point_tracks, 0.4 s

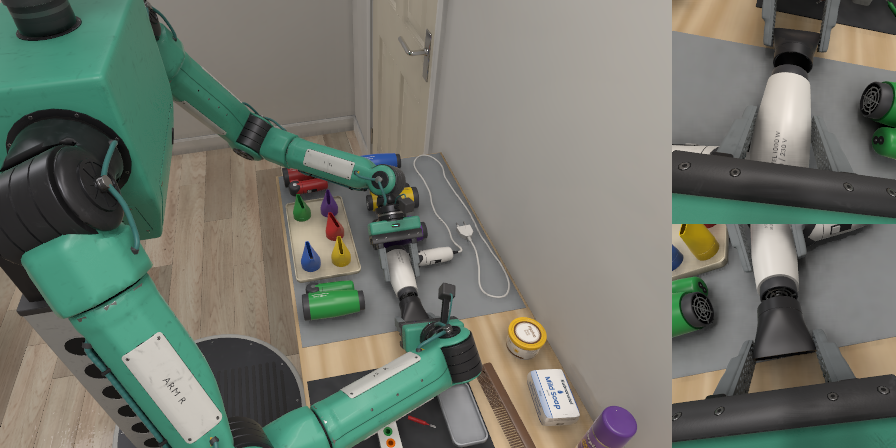R 162 198 988, -16 -7 99, 99 -8 15, 58. L 145 110 1065, 16 99 -5, -99 15 -8, 55. Camera 865, -5 -71 -70
0: (435.2, 337.2, 0.869)
1: (395.5, 321.6, 0.982)
2: (432.4, 317.5, 0.994)
10: (391.8, 219.0, 1.070)
11: (384.0, 275.3, 1.062)
12: (417.1, 269.9, 1.068)

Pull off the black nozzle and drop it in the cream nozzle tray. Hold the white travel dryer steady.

0: (431.9, 333.3, 0.829)
1: (393.2, 317.3, 0.942)
2: (427.0, 313.5, 0.953)
10: (391.7, 218.7, 1.071)
11: (386.2, 274.7, 1.063)
12: (414.9, 269.9, 1.068)
